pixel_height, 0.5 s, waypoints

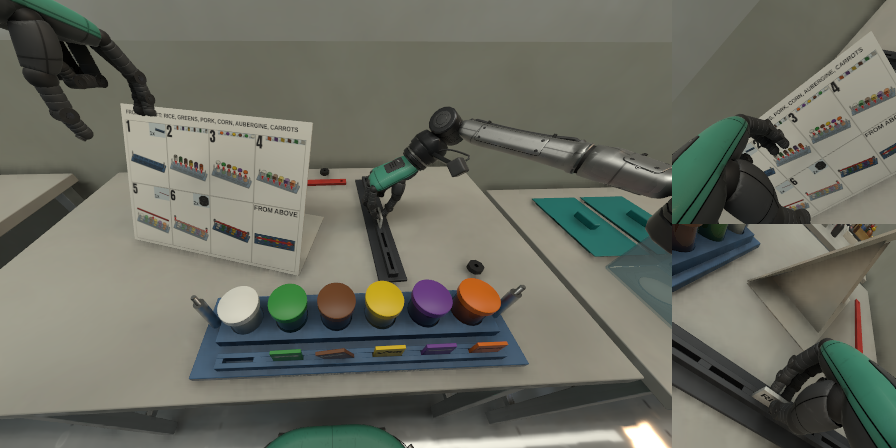R 110 357 411, 0 100 1, -100 0 -8, 4, tips 15 38 125, 23 58 125, 6 56 126, -10 40 66, -21 39 59. L -286 103 307, -1 100 0, -23 0 -97, 70, tips 14 -4 124, 23 -89 125, 6 -89 125, -10 -40 66, -21 -39 60. Base. Head -2 34. Camera 412, 0 70 72, 100 -1 0

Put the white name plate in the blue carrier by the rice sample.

R380201090500494500496t500513496i500495499m500493498r500500499l500500499 L114115309500500500501t500501500i500500500m500500500r500500499l500500500 B500500500 E501499
